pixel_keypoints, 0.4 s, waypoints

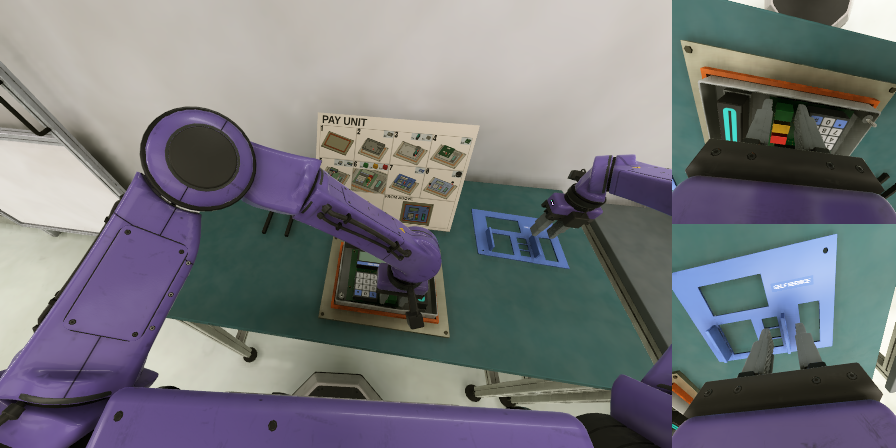R 574 19 693, 0 59 81, 98 16 -11, 33. L 132 174 591, 0 59 80, -99 -12 8, 33. Base. Camera 633, 0 -59 -81

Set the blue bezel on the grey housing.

R739466500695507500716511500 L568569464545601470567606470 B500500500
